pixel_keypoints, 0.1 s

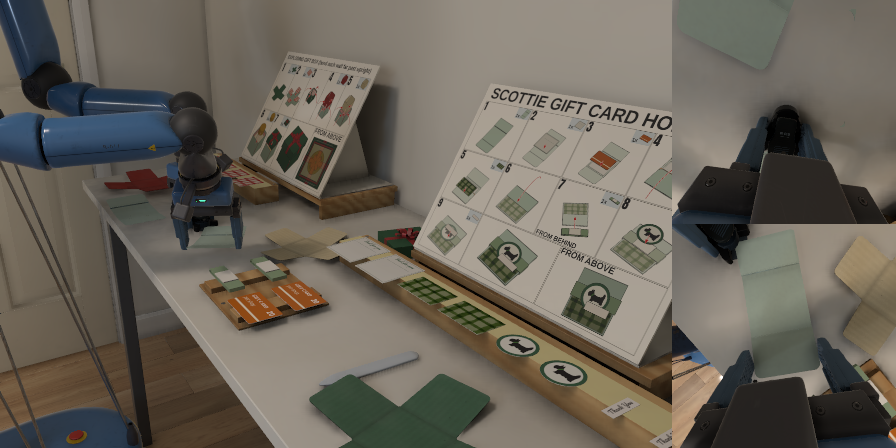R -222 28 1109, 0 77 64, 100 -1 1, 85. L -288 -12 1289, 1 94 35, 70 -25 67, 42. Base. Camera 452, -1 -94 -35

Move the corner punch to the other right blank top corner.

R366441500347522500403521500 L353404508368483506347492510 B500500500
